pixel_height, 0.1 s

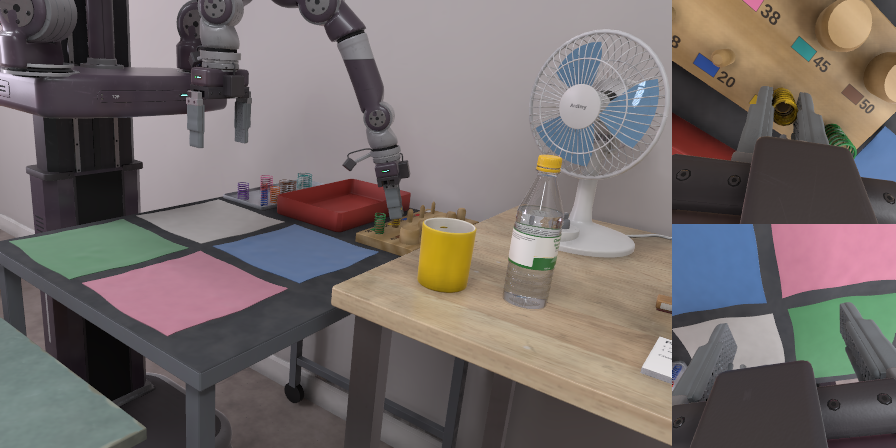R -200 176 1042, 0 100 0, -62 0 -78, 94. L 166 362 1288, 26 96 -5, -19 0 -98, 21. Base. Camera 421, 2 30 95, 100 -7 0

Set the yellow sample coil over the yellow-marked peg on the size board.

R219137245500500500500 L395213054500500500497 B500500500
